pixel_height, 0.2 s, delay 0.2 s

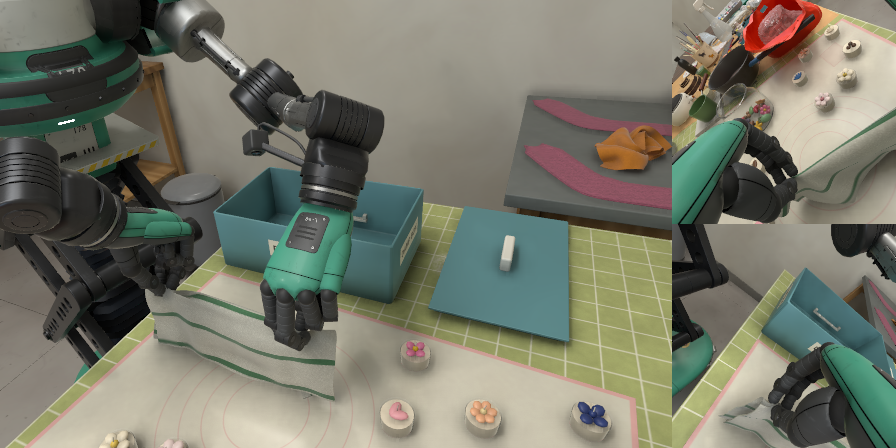R -238 353 436, 0 100 1, 42 -1 91, 0, tips 15 40 123, 24 53 125, 7 54 124, -10 43 56, -22 42 51. L -57 352 351, 0 100 1, 42 -1 91, 0, tips 17 -43 122, 23 -58 125, 6 -56 123, -10 -43 56, -22 -42 51. Base. Camera 458, -3 53 84, 100 5 0

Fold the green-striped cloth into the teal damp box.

R196289055500500500500t503516494i497492497m499492496r500500500l501500500 L323329055500500500500t501488495i499510496m500506497r499500500l500500500 B500500500
